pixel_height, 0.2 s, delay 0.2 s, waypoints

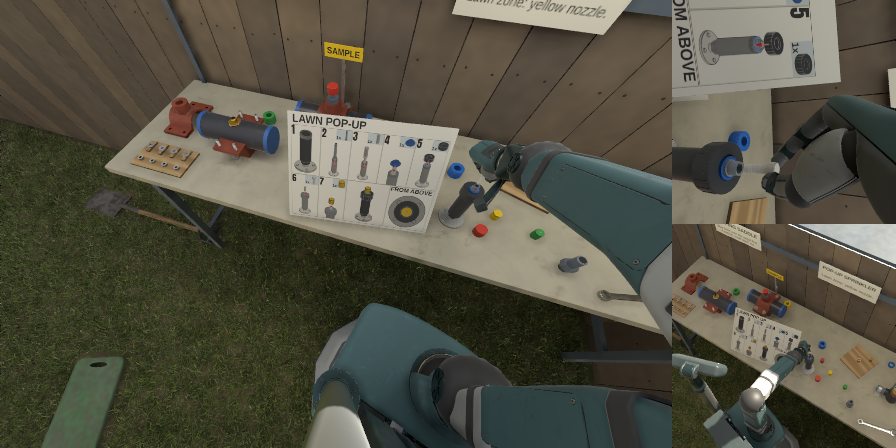R 361 451 388, 51 84 19, -31 -3 95, 2, tips 16 34 124, 17 57 125, 7 44 63. Base. Camera 658, 0 88 48, 100 0 0

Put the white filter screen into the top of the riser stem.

R483174199501501501498t501509498i501491497m500500500 B500500500
